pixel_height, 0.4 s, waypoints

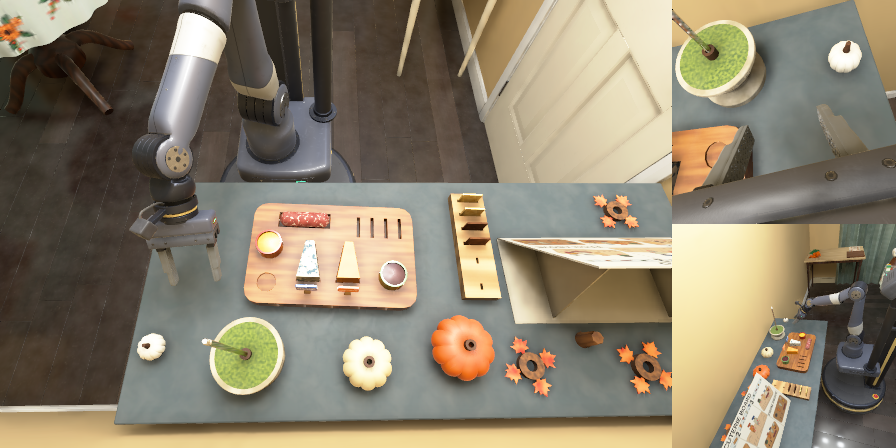R -248 628 177, 7 75 -65, -99 0 -11, 68. Base. Camera 734, 2 91 41, 100 -2 0

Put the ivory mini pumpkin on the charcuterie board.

R140320083499521500500 B500500500
